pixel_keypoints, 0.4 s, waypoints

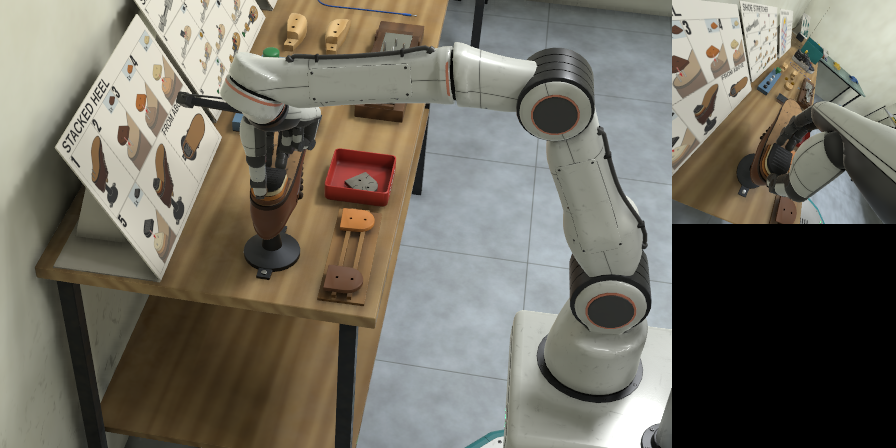R -112 -85 1839, -4 76 65, 22 -62 75, 56, tips 22 25 177, 34 102 179, 9 103 178, -14 61 79, -31 60 72. Camera 1329, 2 -76 -65

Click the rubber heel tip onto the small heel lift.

R434304487424429478443366496t500480500i500525500m500524500r500497511l501497508
